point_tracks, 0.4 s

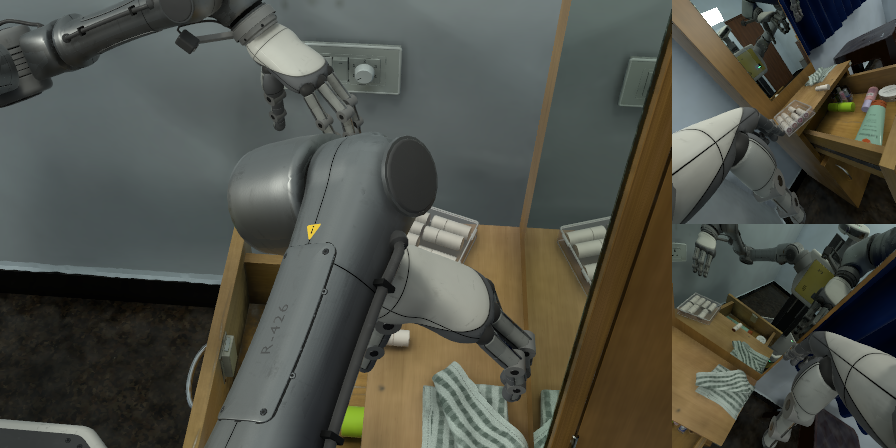R 86 114 796, 2 68 74, 99 6 -8, 104, tips 9 -10 133, 25 112 135, 7 113 135, -11 113 131. L -38 -123 1272, 20 77 60, -77 -26 58, 104, tips 9 10 133, 25 -112 135, 6 -113 135, -11 -113 131. Camera 1547, -2 -67 -74
0: (446.0, 266.2, 0.707)
1: (363.3, 351.3, 0.800)
2: (509.2, 362.2, 0.791)
3: (0.009, -0.010, 0.133)
4: (0.025, 0.112, 0.135)
5: (0.007, 0.113, 0.135)
6: (-0.011, 0.113, 0.131)
10: (287.0, 55.1, 1.199)
11: (273.8, 123.8, 1.308)
12: (342.5, 142.2, 1.236)
13: (0.009, 0.010, 0.133)
14: (0.025, -0.112, 0.135)
15: (0.006, -0.113, 0.135)
16: (-0.011, -0.113, 0.131)

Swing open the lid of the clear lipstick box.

0: (445.1, 266.7, 0.707)
1: (362.6, 351.7, 0.800)
2: (508.6, 362.6, 0.790)
10: (284.9, 63.8, 1.216)
11: (274.6, 131.5, 1.325)
12: (338.9, 150.9, 1.248)
